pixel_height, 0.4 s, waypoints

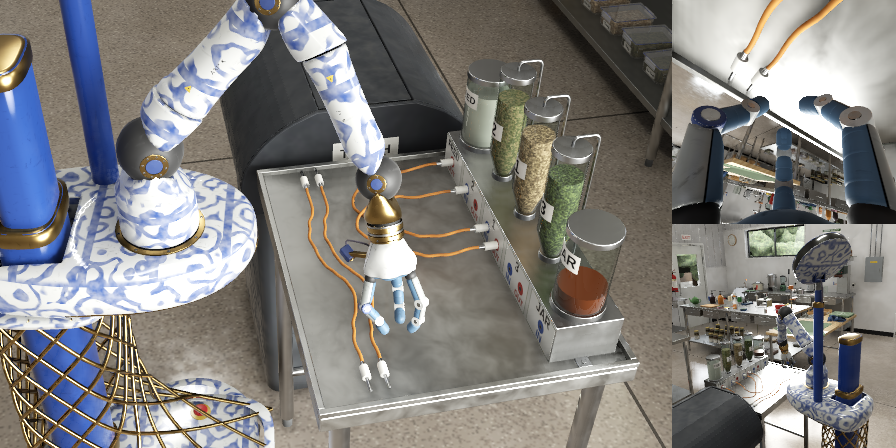R 122 1129 1117, 16 91 -38, 92 0 39, 36, tips 0 -26 147, 22 13 146, -23 13 147. Base. Camera 1205, 1 63 77, 100 -2 0

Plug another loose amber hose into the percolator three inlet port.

R385343059500525500500t500499500i500500500m500500500 B500500500
